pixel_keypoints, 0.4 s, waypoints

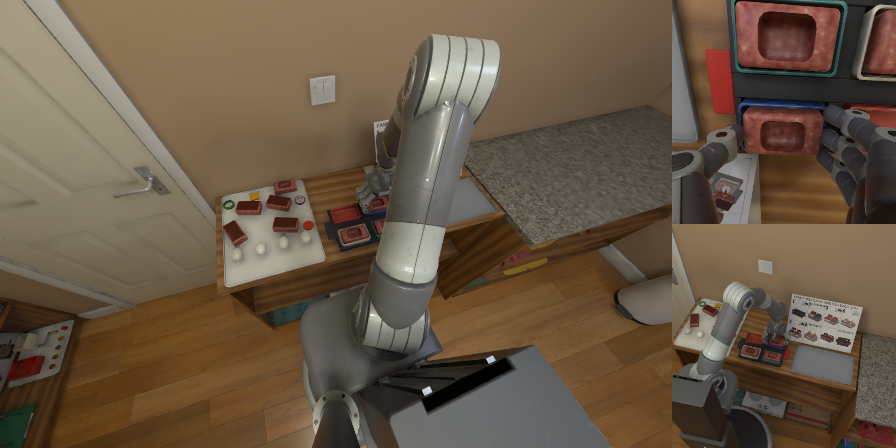R 168 -91 935, 0 55 84, -96 24 -16, 90, tips 0 -59 176, 30 54 178, 0 54 178, -30 54 178. Base. Camera 789, 0 -55 -84

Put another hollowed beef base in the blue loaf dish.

R545435501550461500530470503t500505500i500498500m500498500r500497500 B500500500
